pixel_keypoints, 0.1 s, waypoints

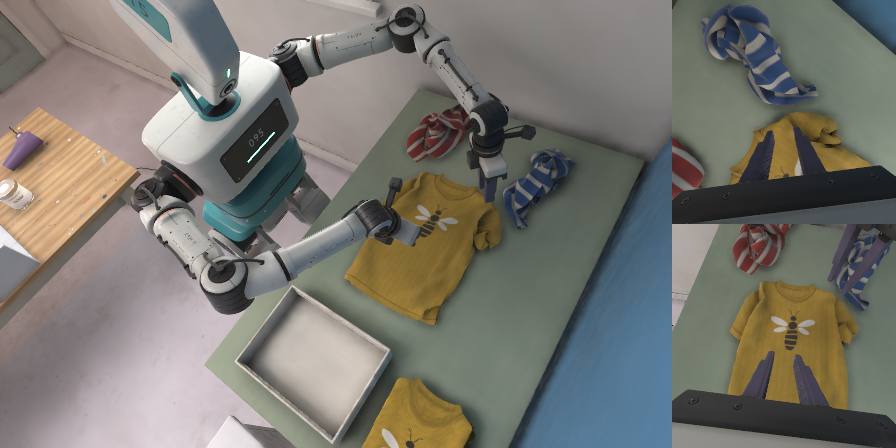R 187 14 1021, 44 10 89, 79 43 -44, 36. L 395 -86 1046, 28 53 80, 11 81 -58, 36. Base. Camera 1004, -20 -49 -85

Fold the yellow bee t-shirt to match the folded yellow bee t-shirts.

R556511492561508494582524491 L649406500653464498644437503 B500500500
